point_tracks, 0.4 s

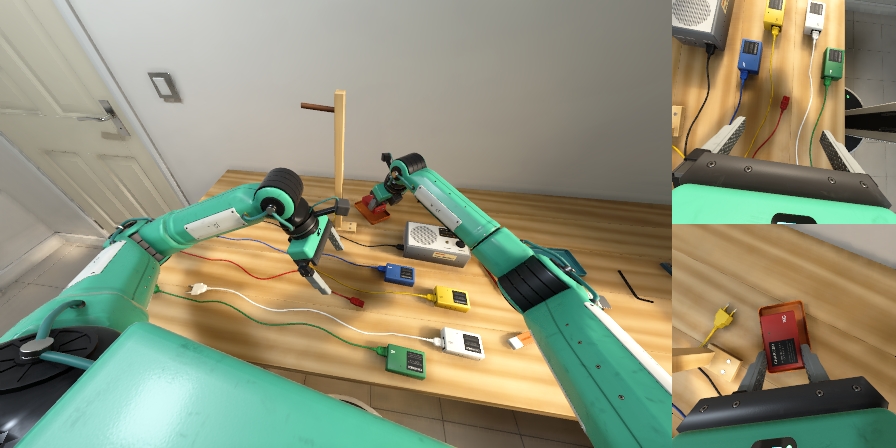R 148 -70 787, -21 37 90, 88 -34 34, 49. L -9 95 507, 43 71 56, -25 69 -68, 110. Camera 571, 0 -71 -71
0: (392.2, 185.2, 0.678)
1: (369.1, 206.3, 0.775)
2: (385.0, 200.2, 0.799)
10: (304.4, 228.1, 0.440)
11: (322.8, 290.7, 0.463)
12: (337.9, 243.6, 0.552)

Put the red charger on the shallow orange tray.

0: (390.8, 188.3, 0.696)
1: (369.6, 207.6, 0.795)
2: (382.5, 202.8, 0.814)
10: (304.5, 228.0, 0.440)
11: (322.9, 290.7, 0.463)
12: (338.0, 243.5, 0.552)
